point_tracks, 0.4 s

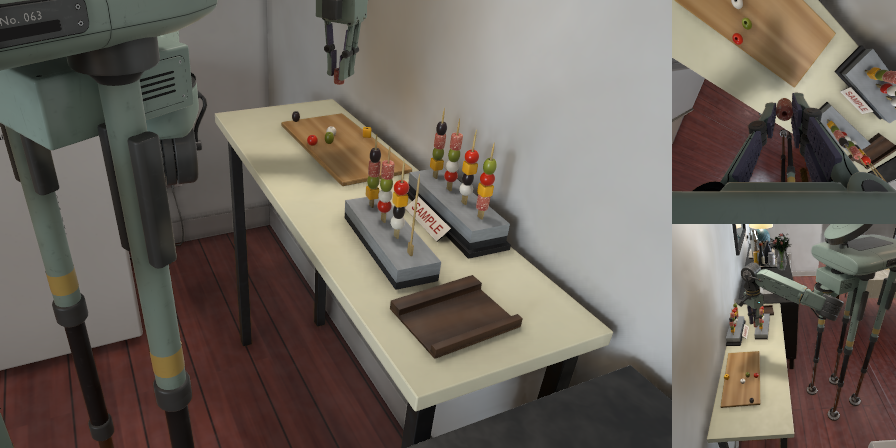R 7 -307 1171, -3 85 53, 87 28 -40, 20. Base. Camera 598, 4 -85 -53
0: (340.7, 2.2, 1.108)
1: (329.5, 64.4, 1.179)
2: (347.3, 67.9, 1.163)
base: (0.000, 0.000, 0.000)

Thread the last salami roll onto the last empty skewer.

0: (359.6, 15.0, 1.028)
1: (347.3, 80.4, 1.102)
2: (364.2, 85.6, 1.081)
